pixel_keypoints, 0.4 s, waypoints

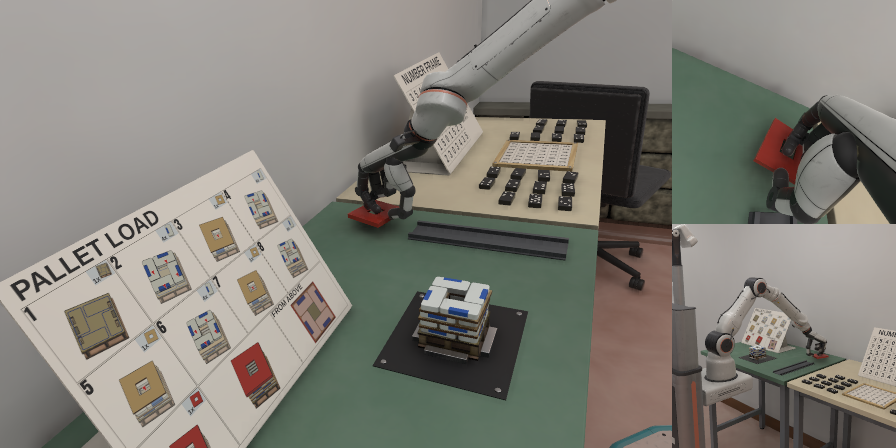R 106 -17 1089, 8 90 42, -69 -25 68, 12, tips 24 42 155, 25 87 157, 9 64 89, -14 60 80, -31 59 72. Base. Camera 483, -9 -90 -42

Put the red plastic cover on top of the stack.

R568402344574496355565492348t501513495i502488494m500500500r500500500l501500500 B500500500
